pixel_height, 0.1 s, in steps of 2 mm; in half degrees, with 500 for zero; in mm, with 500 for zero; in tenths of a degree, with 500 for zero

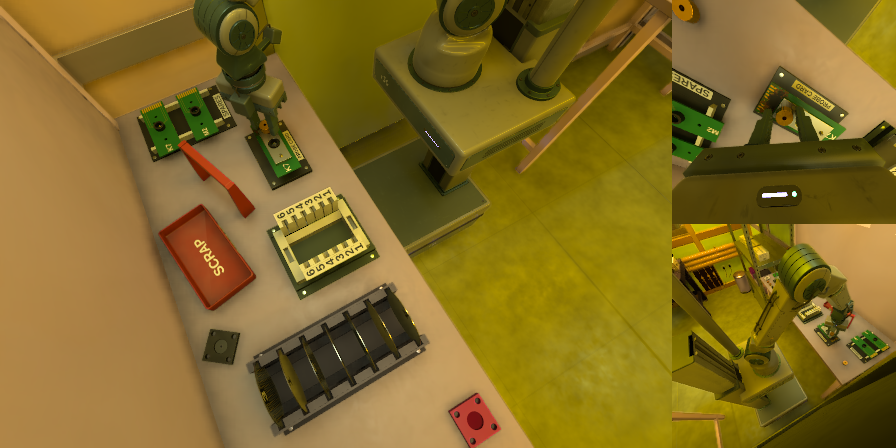R -166 530 436, 0 100 1, 91 1 -40, 33. Base. Camera 1440, -3 93 37, 100 4 0

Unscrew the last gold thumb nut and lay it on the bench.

R264125455500558501500 B500500500
